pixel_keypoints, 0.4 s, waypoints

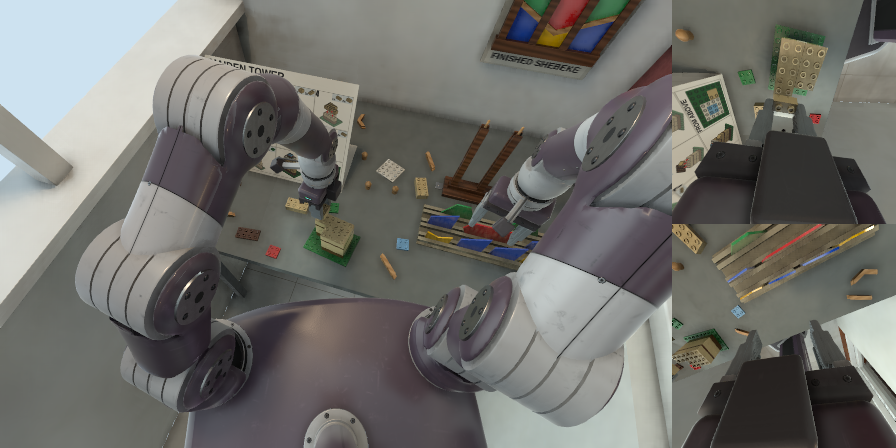R 321 8 641, 0 46 89, 85 47 -25, 71. L -36 -39 754, 0 47 88, -44 79 -43, 31. Base. Camera 789, 0 -47 -88

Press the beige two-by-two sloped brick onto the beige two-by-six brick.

R687457500 L483435518483482525487473507 B500500500
